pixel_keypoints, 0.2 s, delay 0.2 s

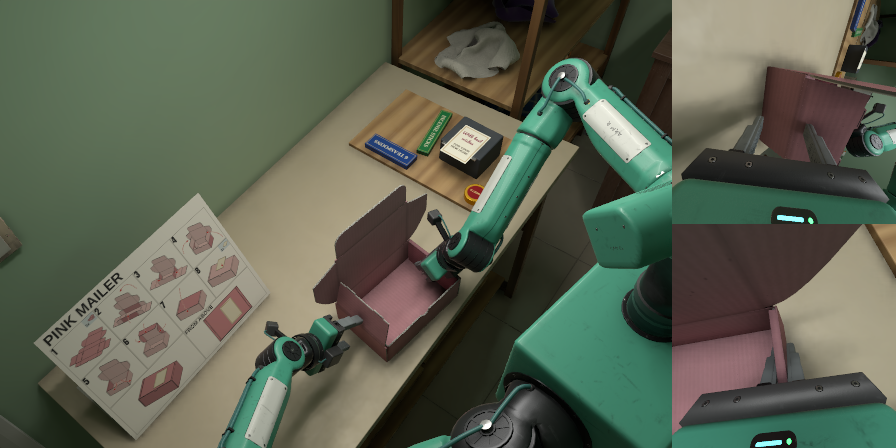R 202 91 1452, -33 18 93, 72 -58 37, 9. L 28 227 1300, 62 -11 77, 38 -82 -42, 60. Base. Camera 1253, -6 -60 -80

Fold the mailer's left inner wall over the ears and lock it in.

R611549502582561503589553501 L498641503536621518518660502 B500500500
